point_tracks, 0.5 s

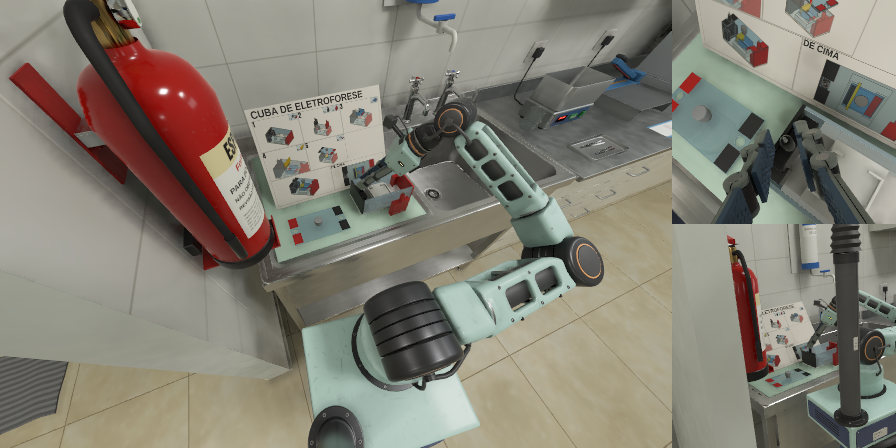R 87 -132 672, -55 30 78, 37 -75 54, 24. Base. Camera 583, 0 -58 -81
0: (394.4, 158.0, 0.578)
1: (361.9, 183.7, 0.660)
2: (366.3, 174.2, 0.684)
base: (0.000, 0.000, 0.000)

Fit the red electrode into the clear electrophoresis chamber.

0: (425.8, 163.2, 0.539)
1: (386.4, 186.2, 0.629)
2: (395.6, 175.1, 0.655)
